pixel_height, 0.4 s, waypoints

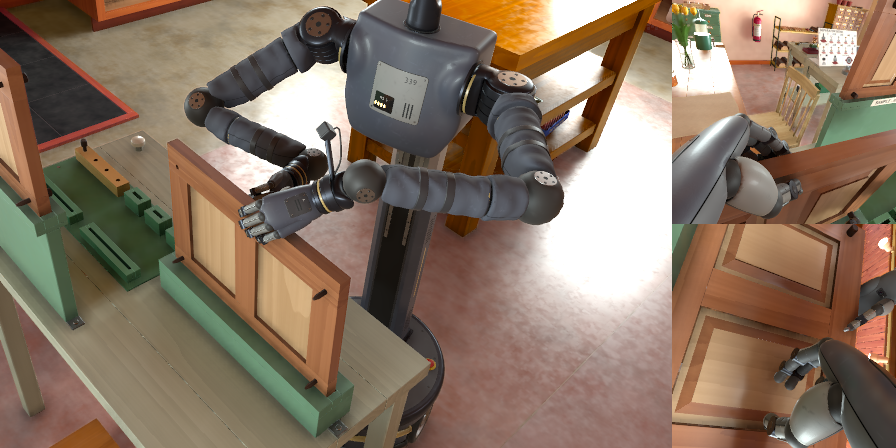R -111 947 1116, -92 22 -32, 25 -30 -92, 35, tips 15 22 125, 24 72 126, 6 72 125, -10 40 66, -21 39 60. L -65 814 968, -49 70 52, 76 6 64, 18, tips 17 -34 123, 22 -67 126, 4 -66 125, -12 -65 121, -27 -64 109. Base. Camera 1194, 6 65 76, 100 -10 0

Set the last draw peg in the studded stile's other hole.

R192191207478536465499t500501500i500499500m500501500l500500500 L254212378500500500485t501469485i499522493m500510496r500501500l500502500
